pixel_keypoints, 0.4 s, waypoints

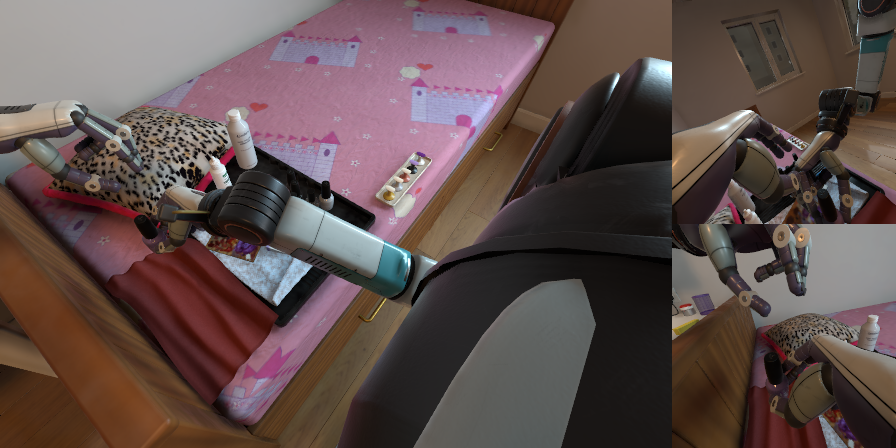R -282 21 509, -67 63 39, -42 -76 50, 22, tips 15 29 121, 24 68 123, 6 65 123, -8 28 64, -17 31 57. L -290 -69 430, 51 53 68, -74 68 2, 28, tips 15 -26 122, 23 -69 123, 6 -69 123, -9 -31 78, -18 -32 70. Camera 614, 0 -59 -81

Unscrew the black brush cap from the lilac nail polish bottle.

R361442499326529506323508492t503524491i498485496m500489495r500500499l501500501 L197319478270449497303423494t500500500i500500500m500500500r500501500l500499500
